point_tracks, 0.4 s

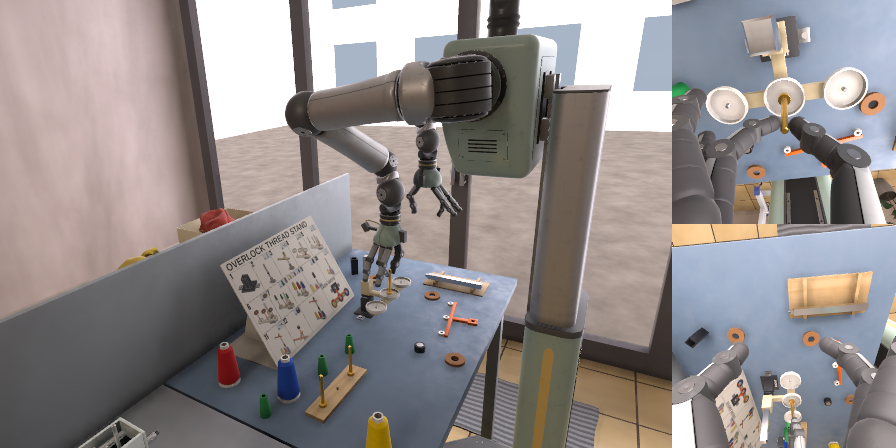R 305 -45 1468, 5 94 33, 85 13 -51, 69, tips 0 -44 145, 23 103 129, 0 43 147, -23 100 132. L 154 133 1257, 3 94 34, 71 -26 66, 7, tips 0 14 144, 23 -78 144, 0 -11 146, -23 -78 145. Base. Camera 701, -5 -94 -33
0: (426.4, 174.6, 1.429)
1: (413.3, 208.1, 1.491)
2: (438.7, 211.1, 1.445)
3: (0.000, -0.044, 0.145)
4: (0.023, 0.103, 0.129)
5: (0.000, 0.043, 0.147)
6: (-0.023, 0.100, 0.132)
10: (389.0, 230.2, 1.217)
11: (391.5, 267.7, 1.266)
12: (385.6, 270.8, 1.248)
13: (0.000, 0.014, 0.144)
14: (0.023, -0.078, 0.144)
15: (0.000, -0.011, 0.146)
16: (-0.023, -0.078, 0.145)
base: (0.000, 0.000, 0.000)

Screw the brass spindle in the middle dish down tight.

0: (426.3, 174.7, 1.429)
1: (413.3, 208.1, 1.491)
2: (438.7, 211.2, 1.446)
4: (0.023, 0.102, 0.130)
6: (-0.023, 0.103, 0.129)
10: (389.4, 230.8, 1.216)
11: (387.4, 266.9, 1.275)
12: (390.1, 272.6, 1.239)
13: (0.000, 0.019, 0.145)
14: (0.023, -0.100, 0.131)
15: (0.000, -0.016, 0.146)
16: (-0.023, -0.099, 0.132)
